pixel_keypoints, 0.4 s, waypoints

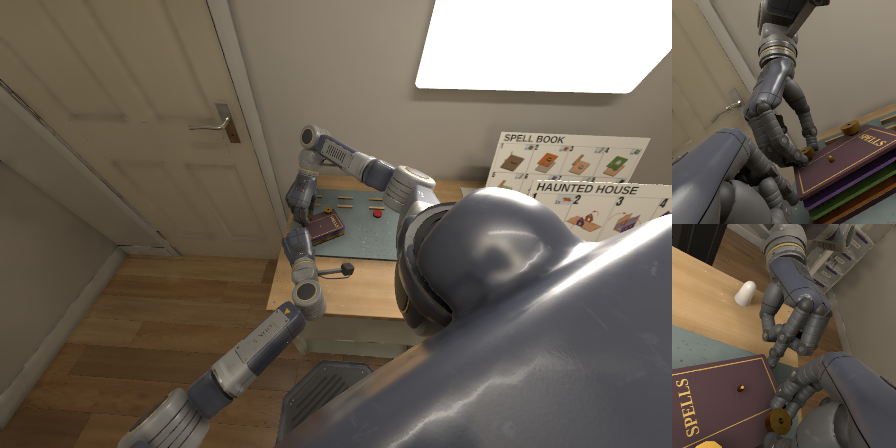R -91 -24 731, 0 62 78, -42 71 -56, 18, tips 15 30 124, 24 63 125, 6 63 125, -10 40 65, -21 39 59. L -93 45 693, -8 -4 100, 30 95 6, 0, tips 21 -44 80, 18 -46 124, 6 -43 74, -10 -40 66, -22 -39 60. Base. Head -41 52. Camera 627, 0 -62 -79

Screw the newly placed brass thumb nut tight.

R467447500474485492469490510t502521493i499488497m500489496r500501497l500500497 L466528500470527501467514500t500500500i500499501m500500500r500500500l500500501 B500500500 E500500
